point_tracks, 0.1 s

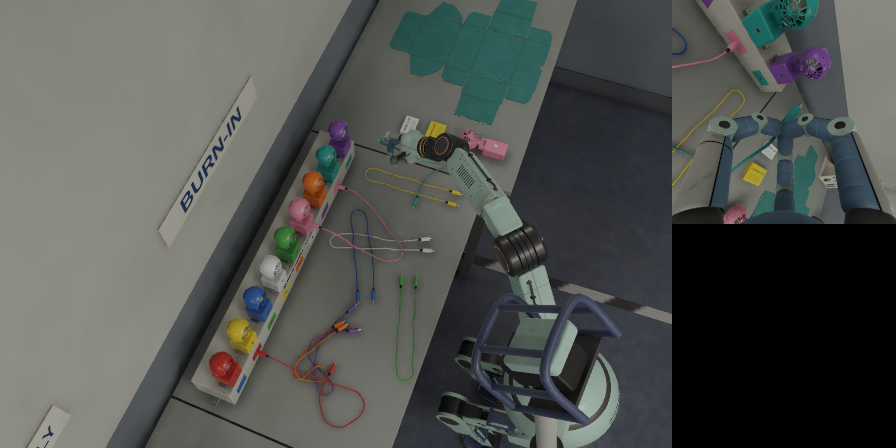R 157 -233 1982, -59 -13 80, 10 -99 -9, 1, tips 0 -9 133, 5 3 131, -7 6 134. Base. Camera 1868, -4 -47 -88
0: (416.1, 145.8, 1.886)
1: (387.7, 147.5, 1.983)
2: (388.5, 140.6, 1.981)
3: (0.000, -0.009, 0.133)
4: (0.005, 0.003, 0.131)
5: (-0.007, 0.006, 0.134)
base: (0.000, 0.000, 0.000)

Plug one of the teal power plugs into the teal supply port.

0: (410.9, 150.2, 1.933)
1: (383.4, 153.9, 2.030)
2: (384.0, 147.3, 2.029)
3: (0.000, -0.001, 0.127)
4: (-0.002, -0.001, 0.126)
5: (0.003, -0.002, 0.125)
